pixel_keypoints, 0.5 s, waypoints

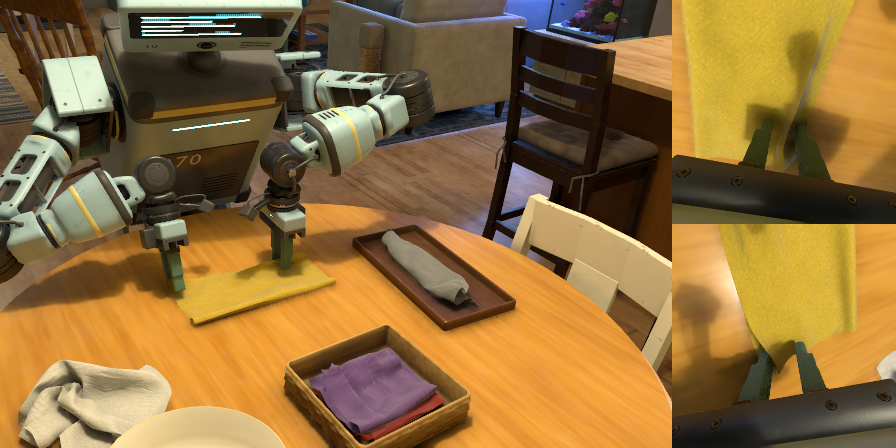R -302 112 1248, 15 98 14, 50 5 -86, 28. L -111 71 1347, -5 88 47, -52 -42 74, 28. Base. Camera 717, 5 -88 -47

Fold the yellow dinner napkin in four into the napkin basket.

R326481497332569507341578504 L446463499440534499449550499 B500500500
